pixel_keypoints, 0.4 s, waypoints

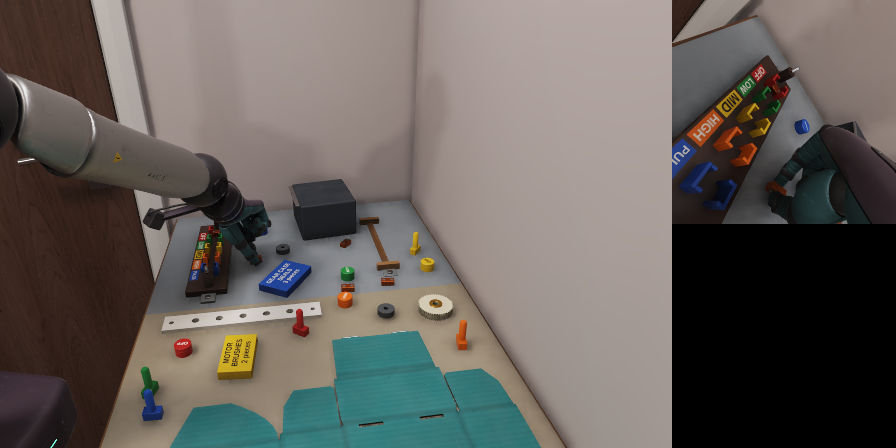R -150 57 930, 36 80 47, -13 -46 88, 0, tips 15 36 124, 16 56 126, 7 44 67, -10 41 60, -22 41 54. Base. Camera 483, -3 -89 -45

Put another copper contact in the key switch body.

R387465501t501505498i501495498m500500500r500500500l500500500 B500500500
